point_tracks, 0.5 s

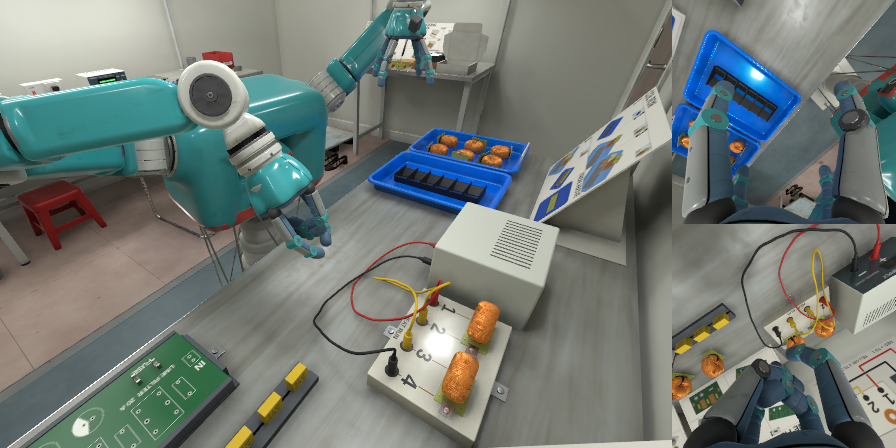R -21 27 433, 52 78 33, 78 -29 -55, 0, tips 0 16 97, 12 0 123, 0 -16 73, -12 0 123. L 148 -335 733, 2 82 58, -69 43 -58, 126, tips 0 73 123, 73 0 123, 0 -73 123, -73 0 123. Base. Camera 469, -2 -82 -58
0: (265.7, 167.6, 0.393)
1: (313.7, 245.1, 0.438)
2: (325.1, 241.2, 0.427)
3: (0.000, 0.016, 0.097)
4: (0.012, 0.000, 0.123)
5: (0.000, -0.016, 0.073)
6: (-0.012, 0.000, 0.123)
10: (406.1, 11.4, 0.664)
11: (380.6, 80.4, 0.691)
12: (418.0, 69.8, 0.775)
13: (0.000, 0.073, 0.123)
14: (0.073, 0.000, 0.123)
15: (0.000, -0.073, 0.123)
16: (-0.073, 0.000, 0.123)
base: (0.000, 0.000, 0.000)

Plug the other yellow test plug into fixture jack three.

done
